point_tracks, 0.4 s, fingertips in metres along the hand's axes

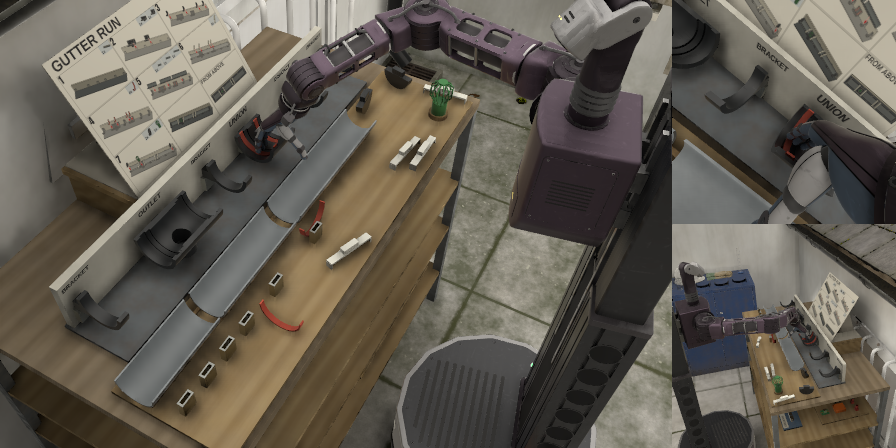R -116 -151 1503, 17 78 60, -86 -18 48, 81, tips 13 -17 100, 18 96 100, 4 96 101, -11 97 98, -24 95 81. Base. Camera 1116, 2 -66 -75
0: (267.9, 102.0, 1.431)
1: (300.3, 155.3, 1.479)
2: (261.5, 148.9, 1.527)
3 thumb: (0.013, -0.017, 0.100)
4 index: (0.018, 0.096, 0.100)
5 middle: (0.004, 0.096, 0.101)
6 ring: (-0.011, 0.097, 0.098)
7 little: (-0.024, 0.095, 0.081)
base: (0.000, 0.000, 0.000)

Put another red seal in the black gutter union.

0: (267.4, 103.5, 1.431)
1: (299.8, 156.7, 1.479)
2: (261.1, 150.3, 1.527)
5 middle: (0.004, 0.097, 0.102)
7 little: (-0.024, 0.095, 0.080)
